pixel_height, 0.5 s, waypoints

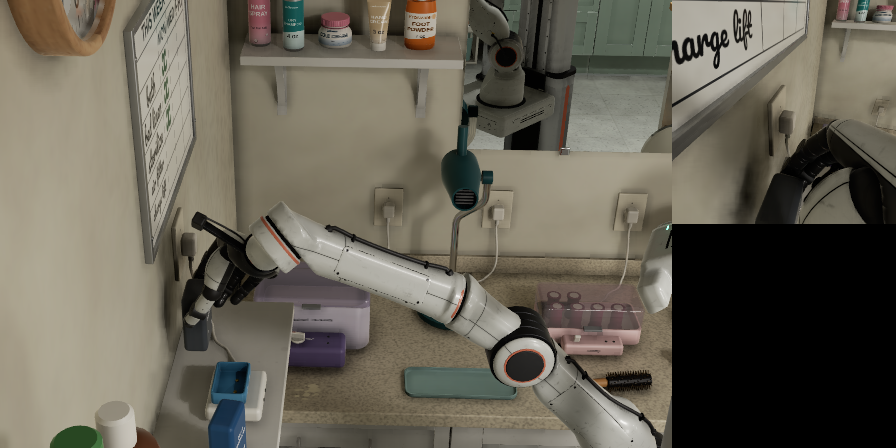R -221 956 1422, -54 84 1, 3 0 100, 64, tips 21 25 176, 29 110 178, 5 111 178, -17 104 173, -39 107 155. Camera 1099, 0 49 87, 100 -1 0

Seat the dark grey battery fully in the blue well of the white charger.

R218315156500500499486t503524496i501485498m500491498r500500500l500500500
